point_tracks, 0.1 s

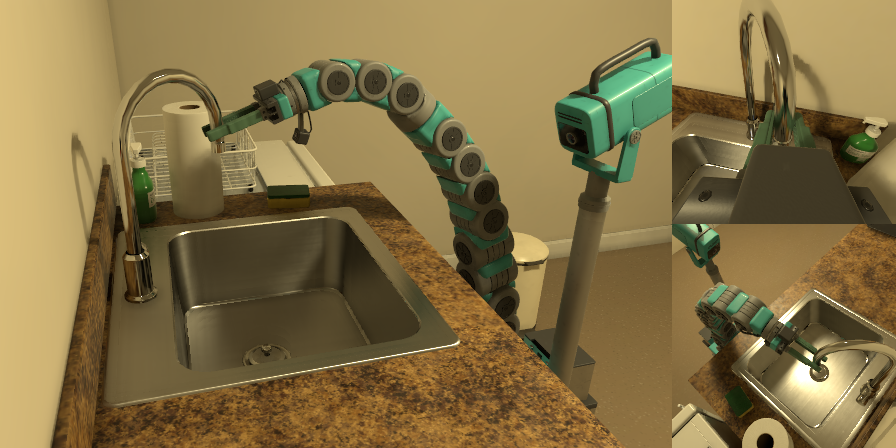R -214 -159 1037, -87 44 -24, -42 -38 82, 23. Camera 705, 1 -91 -42
0: (272.9, 103.9, 1.065)
1: (214.1, 134.4, 1.019)
2: (207.9, 127.9, 1.054)

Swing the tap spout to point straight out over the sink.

0: (286.7, 107.4, 1.042)
1: (227.9, 139.1, 0.995)
2: (221.0, 133.0, 1.026)
